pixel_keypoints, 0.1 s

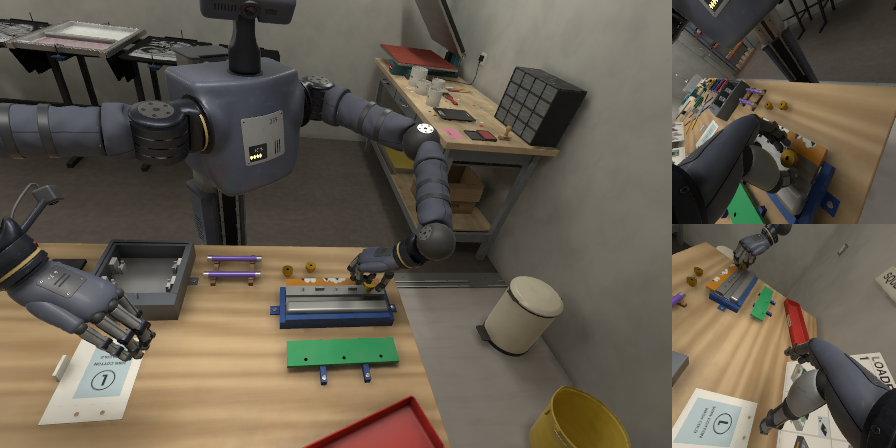R -338 157 500, -13 78 61, 99 16 1, 96, tips 15 -12 123, 21 106 124, 4 106 125, -13 107 122, -28 104 102. L 81 141 816, -14 78 61, 89 36 -26, 34, tips 15 -22 125, 23 -71 125, 6 -72 125, -10 -40 66, -22 -39 59. Base. Camera 670, 13 -78 -61

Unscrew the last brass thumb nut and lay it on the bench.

R246572500 L543530499539595491527575508t500500500r500500500l500500500 B500500500
